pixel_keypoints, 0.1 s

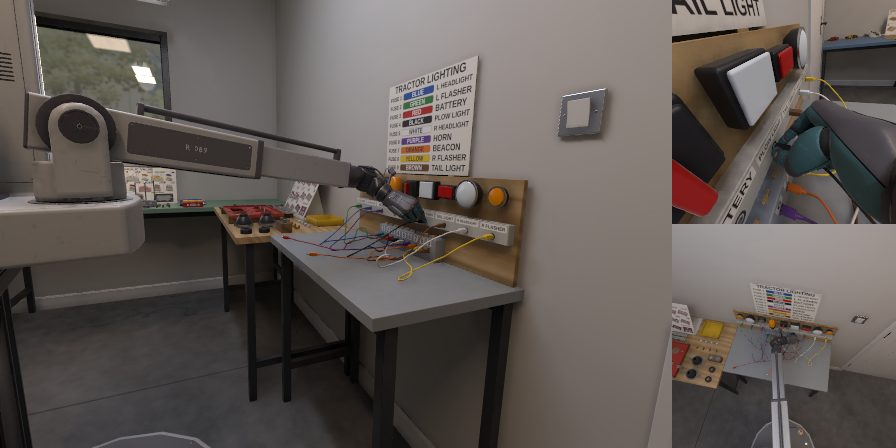R 280 -15 1104, 64 65 41, 42 15 -89, 0, tips 19 41 121, 16 62 122, 7 32 70, -8 29 64, -17 31 57. Base. Camera 1074, 2 -99 -17

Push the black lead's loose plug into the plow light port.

R563455500t500499500i500501500m500500500r500500500l500500499
